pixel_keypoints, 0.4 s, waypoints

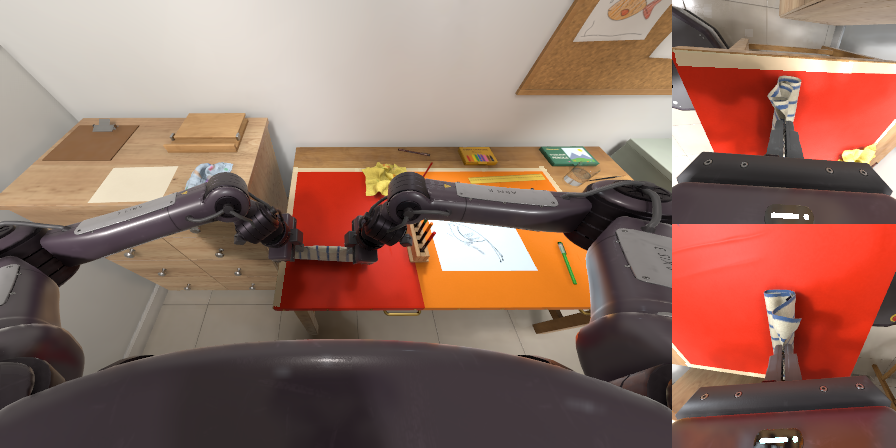R 43 71 632, -26 33 91, 0 94 -34, 2. L -105 66 636, 25 33 91, -1 -94 34, 2. Base. Head 0 56. Camera 1409, 0 -56 -83

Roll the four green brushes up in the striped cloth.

R531506529514519524514535517 L444502531464518525463532518 B500500500 E499500
